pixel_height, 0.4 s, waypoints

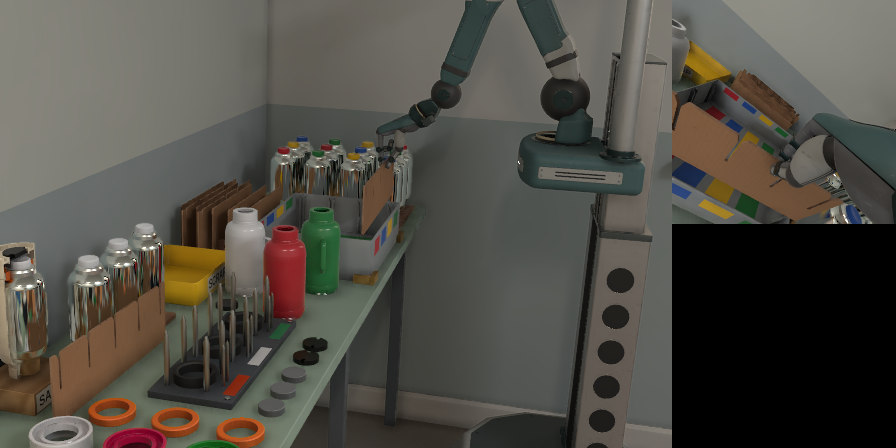R 143 462 2214, -15 99 2, -92 -15 35, 0, tips 16 40 124, 17 52 125, 6 45 63. Base. Camera 689, 1 27 96, 100 -4 0

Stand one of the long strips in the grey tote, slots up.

R382187159500500500501t505531484i507469483m500500500 B500500500
